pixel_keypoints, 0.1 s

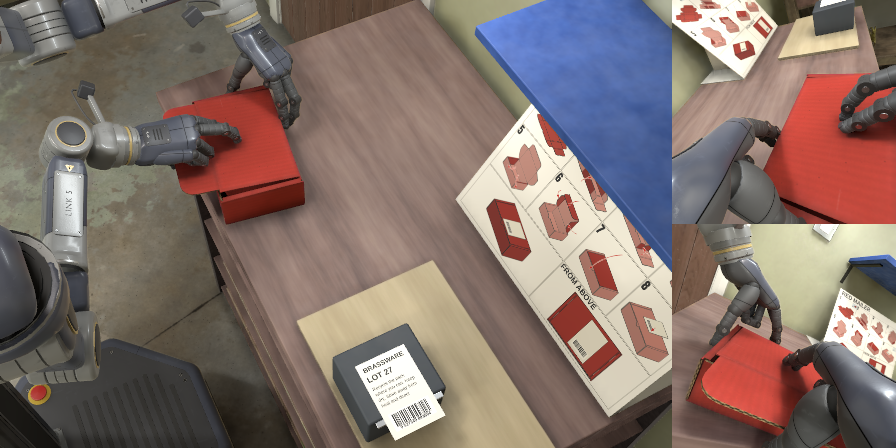R -219 -124 1333, 38 23 90, 88 -39 -27, 96, tips 15 -12 123, 23 104 125, 6 107 125, -10 40 66, -21 39 59. L -133 -202 1391, -16 74 65, -85 -44 29, 96, tips 15 13 123, 23 -107 123, 7 -106 125, -10 -40 66, -21 -39 59. Base. Camera 1878, 0 -54 -84

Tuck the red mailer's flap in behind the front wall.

R326350500339408500397365500t500499500i500502500m500500500r500500500l499500501 L430233500395305500450344500t500500500i501505502m500500500r500500500l500501500 B500500500
